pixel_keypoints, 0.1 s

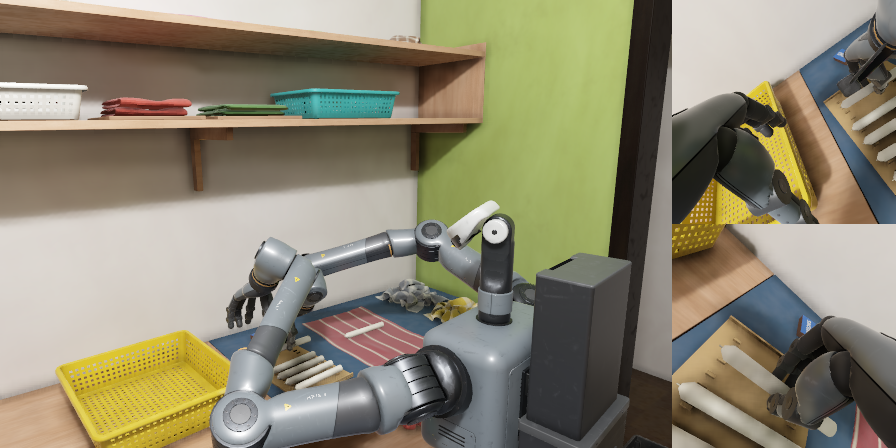R -142 340 1367, 2 98 21, -67 -14 73, 13, tips 17 31 123, 25 61 125, 6 61 125, -14 59 121. L -185 243 1131, 2 98 20, 69 14 -72, 96, tips 17 13 122, 29 -106 123, 6 -107 125, -18 -107 121. Base. Camera 663, -2 -98 -20

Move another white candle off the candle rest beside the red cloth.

R457611510461672514457669507t502512496i499495498m500498499r500498499 L419580500435663500408642500 B500500500
